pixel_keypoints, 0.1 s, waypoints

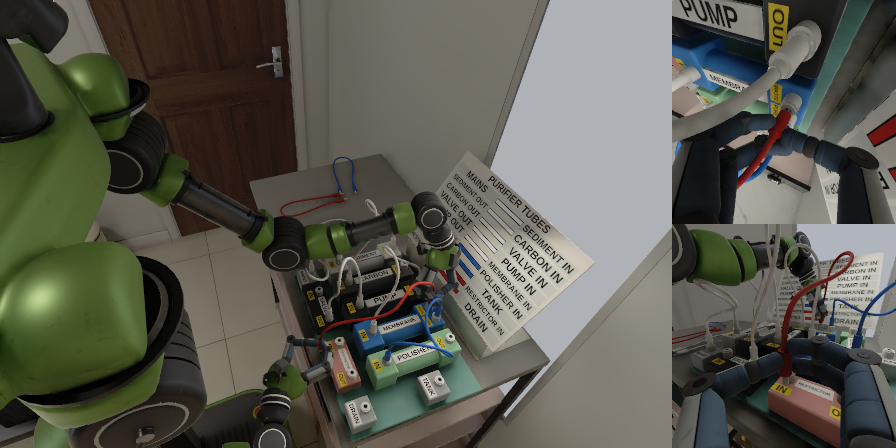R -30 261 856, 65 -58 49, 75 40 -53, 4, tips 0 -9 125, 12 11 131, -12 12 132. L 245 192 949, -13 98 16, 88 4 47, 0, tips 0 5 125, 12 -16 132, -12 3 125. Base. Camera 1757, 1 -72 -70

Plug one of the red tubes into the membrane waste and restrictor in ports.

R447734500483669497489676502t500512493i500486491m500484490 L605546503600614503594615503t500482484i500526485m500509494 B500499500
